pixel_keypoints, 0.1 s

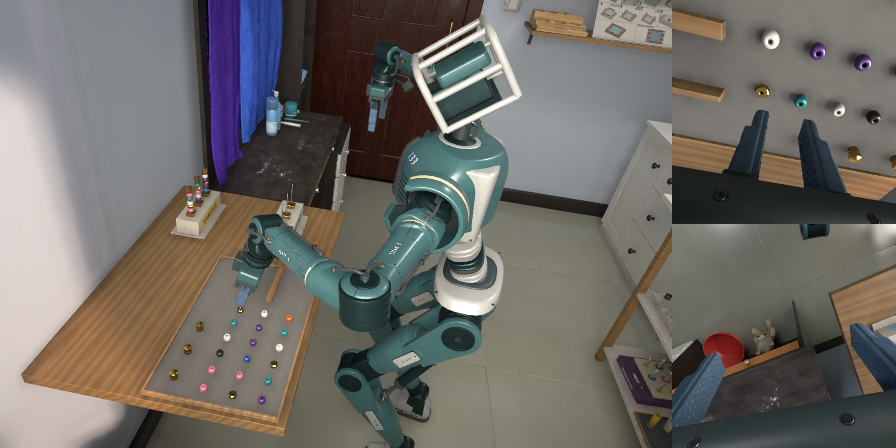R 130 -326 1521, -10 82 56, -34 50 -79, 110. L -214 166 1122, -34 74 58, -16 56 -81, 28. Base. Camera 883, 10 -82 -57

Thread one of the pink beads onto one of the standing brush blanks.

R545289500 L406576462394643463401621465 B500500500
